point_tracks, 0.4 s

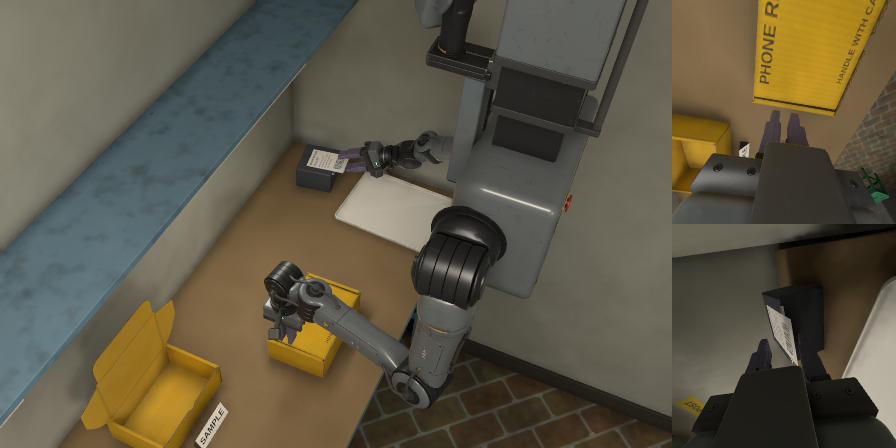R 29 -189 2213, -90 5 43, 34 70 63, 40. L -115 264 1745, -2 67 74, 92 31 -26, 14. Base. Camera 1603, 2 -67 -74
0: (381.6, 156.8, 2.161)
1: (341.2, 152.7, 2.194)
2: (347.9, 167.8, 2.232)
10: (284.8, 304.5, 1.656)
11: (292.9, 336.8, 1.740)
12: (280.1, 331.8, 1.749)
base: (0.000, 0.000, 0.000)

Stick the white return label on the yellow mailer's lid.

0: (382.0, 156.9, 2.161)
1: (343.9, 157.9, 2.206)
2: (346.2, 163.0, 2.219)
10: (284.9, 304.5, 1.656)
11: (292.9, 336.8, 1.740)
12: (280.2, 331.9, 1.749)
